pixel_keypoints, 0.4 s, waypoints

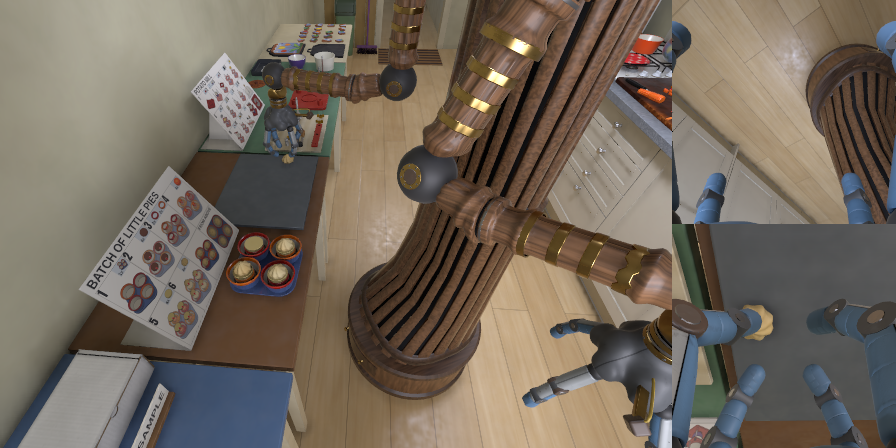R -200 -297 1325, 2 70 71, -77 47 -44, 63, tips 0 -41 179, 41 0 179, 0 41 179, -41 0 179. L 439 286 573, 1 70 72, -100 8 -6, 195, tips 0 110 179, 110 0 179, 0 -110 179, -110 0 179. Base. Camera 841, -1 -70 -72

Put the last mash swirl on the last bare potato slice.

R446345534458380534440392531i500500500m500500500r500500500 L799707500695759500814739500 B500500500
